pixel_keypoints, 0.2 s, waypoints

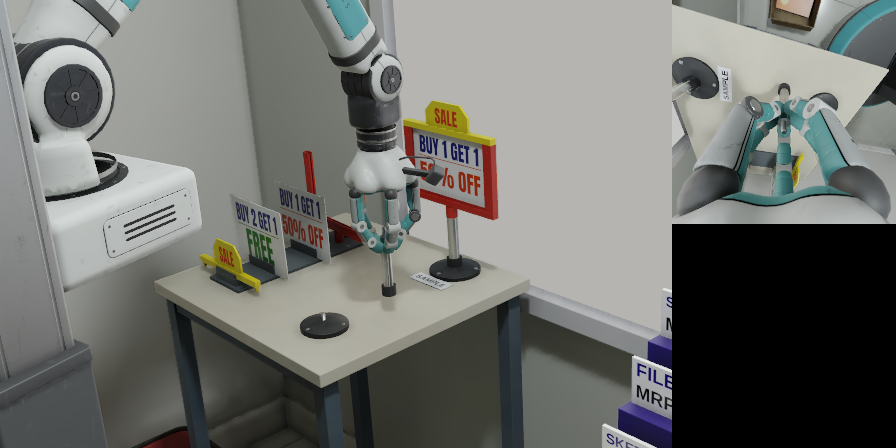R 74 26 1561, 9 93 35, -100 7 7, 9, tips 0 -12 146, 12 -4 147, 8 10 146, -8 10 146, -12 -4 147. Base. Camera 707, -9 -93 -36

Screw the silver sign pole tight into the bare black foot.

R513409490526522492513525488t500514491i479506486m488483486r513483486l521507486 B499499500
